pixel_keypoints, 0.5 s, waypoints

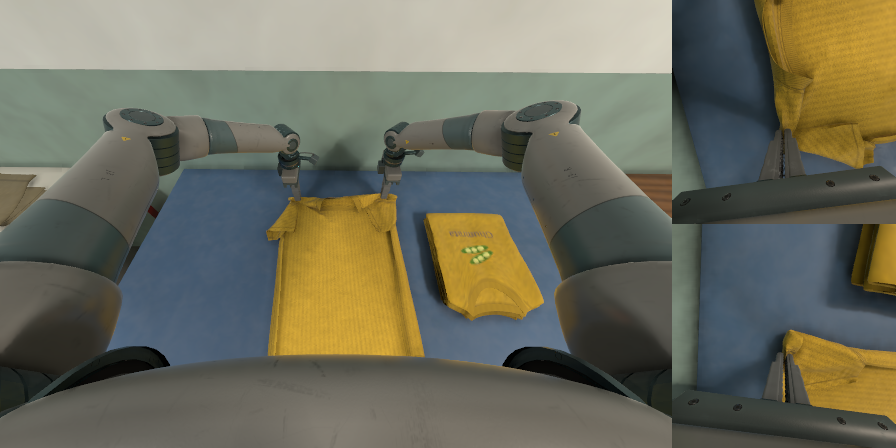R 190 -118 891, 0 56 83, 0 83 -56, 5. L -151 -109 883, 1 56 83, 0 83 -56, 4. Base. Head 0 56. Camera 717, 0 -55 -83

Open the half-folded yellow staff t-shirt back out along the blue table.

R552421517546453511547457519 L458425516462460518462456511 B500500500 E501500
